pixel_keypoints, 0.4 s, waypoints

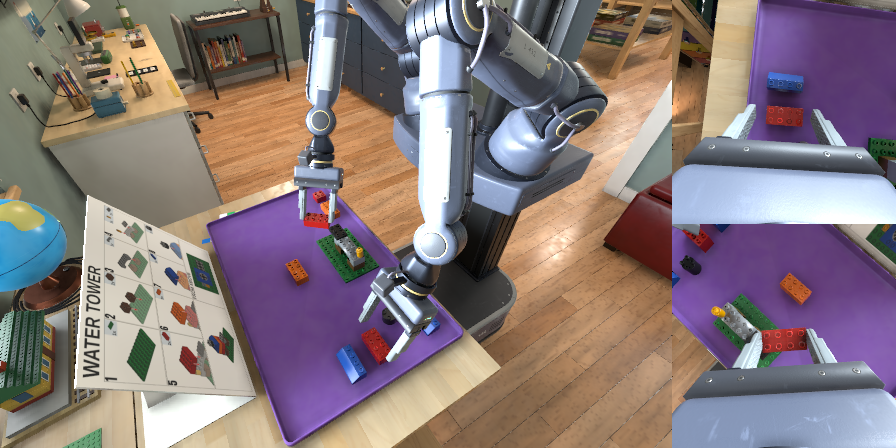R -47 -20 786, -6 97 25, -97 -11 21, 62. L 80 207 594, -37 82 44, -50 -57 65, 79. Base. Camera 625, -7 -73 -69

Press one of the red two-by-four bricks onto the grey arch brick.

R492424453514494469486504436 L572592501527633500558696500
